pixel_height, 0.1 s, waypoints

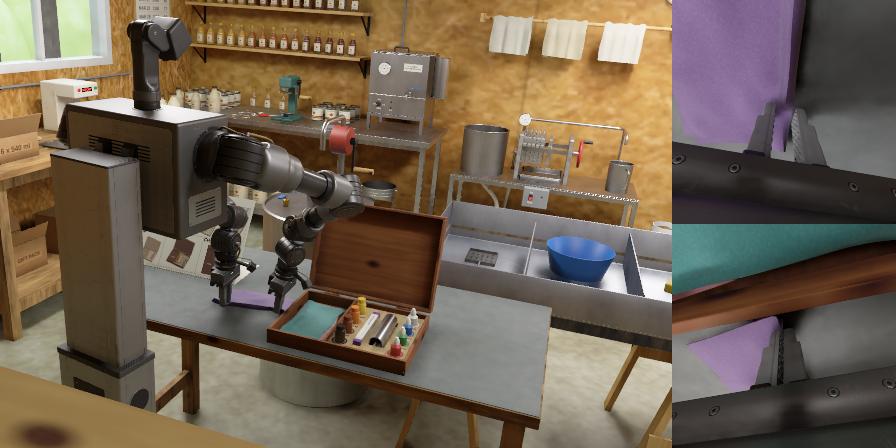R -130 908 1800, -16 98 10, -34 4 -94, 2. L -301 910 1837, -2 100 4, -35 4 -94, 20. Base. Camera 924, 2 32 95, 100 -6 0

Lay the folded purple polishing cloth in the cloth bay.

R277308014500501500499 L225300013500500500495 B500500500
